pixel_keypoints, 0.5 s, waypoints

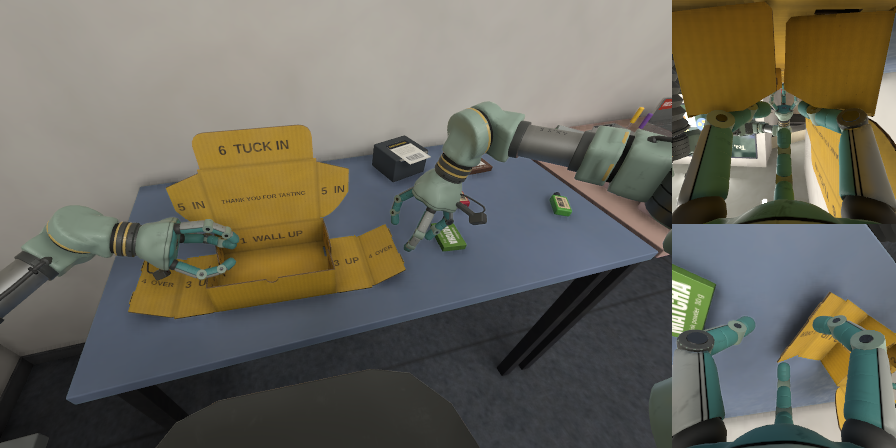R 162 19 649, -30 73 61, -94 -10 -34, 74, tips 0 -45 146, 39 22 146, -39 22 147. L -204 47 581, 92 13 36, -33 -23 92, 36, tips 0 27 147, 21 -14 146, -22 -13 146. Base. Camera 521, 0 -73 -68

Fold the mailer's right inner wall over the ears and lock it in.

R605463545595529541557523540t500500500i500500500m500500500 L325535517395537518395552508t500501500i514507501m500499500
